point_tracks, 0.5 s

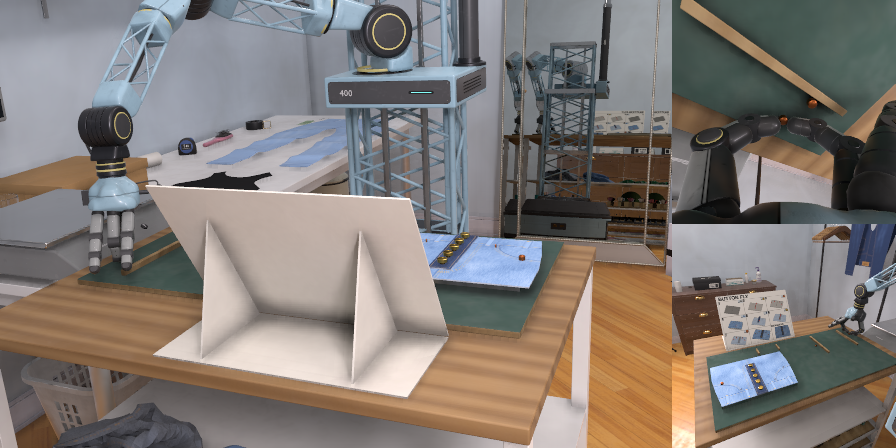R -448 74 1582, 8 98 17, 10 16 -98, 7, tips 0 -17 158, 30 125 157, 0 14 160, -30 124 157. Base. Camera 520, -7 -95 -29
0: (114.5, 201.8, 1.563)
1: (122.8, 256.9, 1.596)
2: (120.6, 259.5, 1.569)
3: (0.000, -0.017, 0.158)
4: (0.030, 0.125, 0.157)
5: (0.000, 0.014, 0.160)
6: (-0.030, 0.124, 0.157)
base: (0.000, 0.000, 0.000)

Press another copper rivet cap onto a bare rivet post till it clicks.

0: (114.5, 201.7, 1.563)
1: (122.5, 257.2, 1.592)
2: (120.8, 259.2, 1.573)
3: (0.000, -0.010, 0.155)
4: (0.030, 0.120, 0.161)
5: (0.000, 0.002, 0.155)
6: (-0.030, 0.118, 0.162)
